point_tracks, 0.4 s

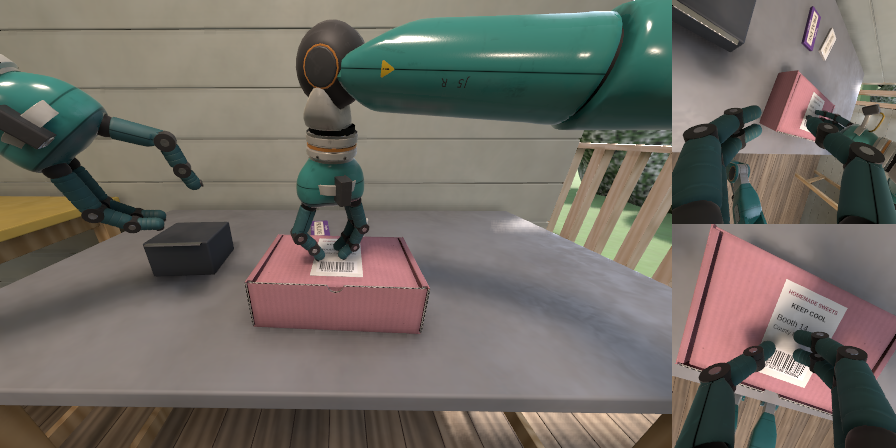R -9 40 353, -3 83 56, 92 -20 34, 19, tips 0 -18 145, 12 19 147, -12 17 146. L -212 -33 286, 52 53 67, 71 -70 0, 50, tips 0 34 145, 12 -33 147, -12 -33 146. Base. Head 0 22. Camera 265, 0 -93 -37
0: (330.3, 176.2, 0.287)
1: (317.6, 251.3, 0.347)
2: (340.4, 245.5, 0.360)
3: (0.000, -0.018, 0.145)
4: (0.012, 0.019, 0.147)
5: (-0.012, 0.017, 0.146)
10: (36.7, 118.1, 0.206)
11: (188.6, 178.4, 0.286)
12: (149.7, 216.6, 0.286)
13: (0.000, 0.034, 0.145)
14: (0.012, -0.033, 0.147)
15: (-0.012, -0.033, 0.146)
base: (0.000, 0.000, 0.000)
head: (0.001, 0.384)

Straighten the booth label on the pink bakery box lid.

0: (333.2, 171.5, 0.335)
1: (321.2, 238.0, 0.396)
2: (342.0, 233.1, 0.409)
3: (0.000, -0.019, 0.145)
5: (-0.012, 0.018, 0.146)
10: (23.9, 99.7, 0.218)
11: (167.1, 173.9, 0.293)
12: (127.1, 201.2, 0.300)
14: (0.012, -0.033, 0.146)
